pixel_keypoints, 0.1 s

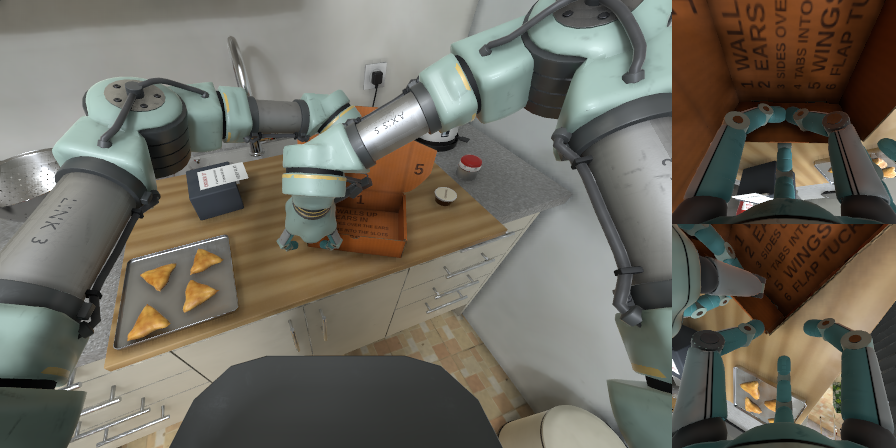R -55 24 560, -12 38 92, 5 93 -37, 52, tips 0 -34 147, 30 17 147, -30 17 147. L -45 -30 649, -18 65 74, 37 74 -56, 4, tips 0 9 143, 7 -2 143, -12 -6 144. Base. Head 0 47. Camera 526, 0 -68 -73

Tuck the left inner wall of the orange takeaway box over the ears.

R476485507473498503474543507t500500500i500500501m500500500 L487422503481485506478477500t500498499i496500498m507503497 E499500
